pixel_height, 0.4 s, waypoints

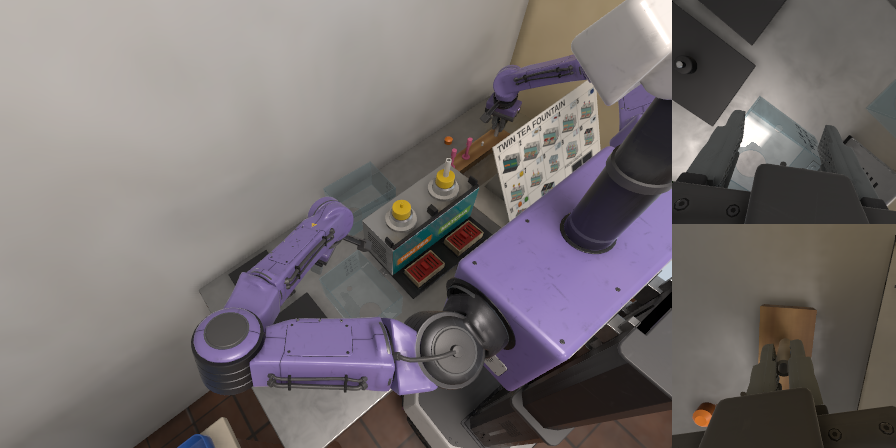R 443 931 962, 13 98 16, 78 0 -63, 13. L -137 820 439, -22 97 11, 43 0 90, 70. Base. Camera 1004, -11 83 54, 99 13 0

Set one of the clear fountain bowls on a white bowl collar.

R499120093500500500497 L322254190499510499462
